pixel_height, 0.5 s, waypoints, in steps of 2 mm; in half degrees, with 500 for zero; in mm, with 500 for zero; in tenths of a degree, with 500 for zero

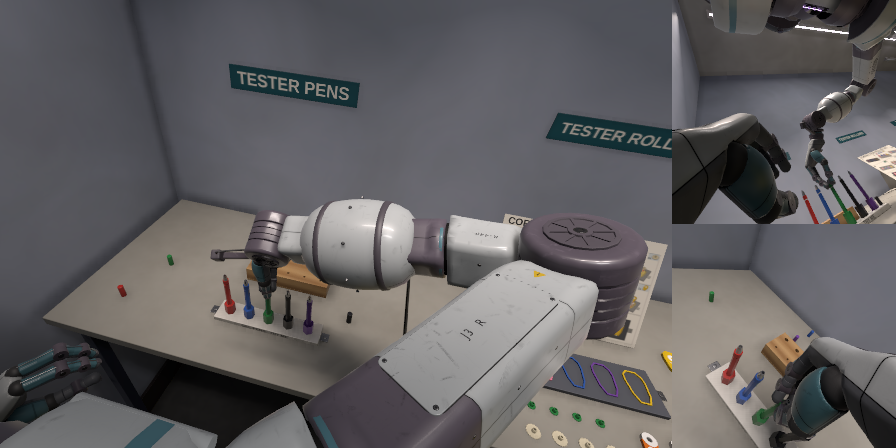R -116 615 538, 0 99 -11, -11 11 99, 1, tips 22 47 153, 34 68 154, 9 70 155. L -418 631 323, 74 26 63, -20 97 -17, 30, tips 22 -33 154, 30 -83 155, 6 -84 154. Base. Camera 1598, 5 60 80, 100 -8 0

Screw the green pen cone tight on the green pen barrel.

R265287492501610499499t501515495i498492497m499492497 L087371483500500500501t500500500i500500500m500500500 B500500500
